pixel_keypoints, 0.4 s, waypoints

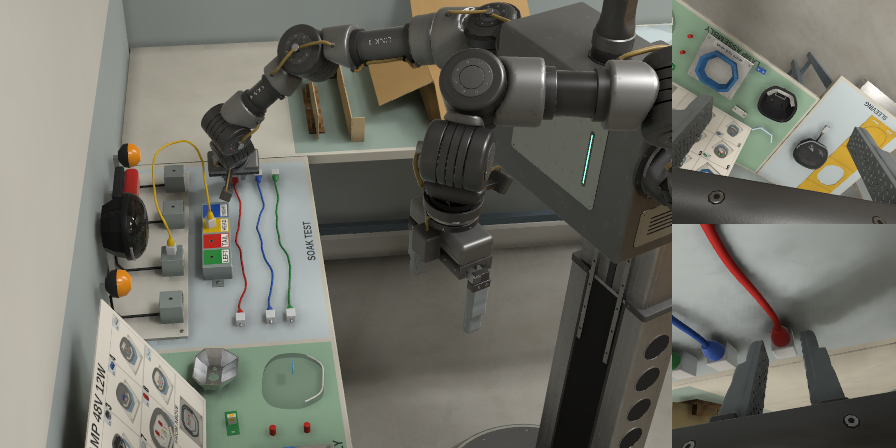R -234 -112 2357, -7 24 97, -99 6 -9, 28. L 135 86 1280, -1 78 62, 48 54 -68, 110. Base. Camera 1397, 1 -79 -62

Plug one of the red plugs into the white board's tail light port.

R397404503403427502394428504 L614488500 B500500500
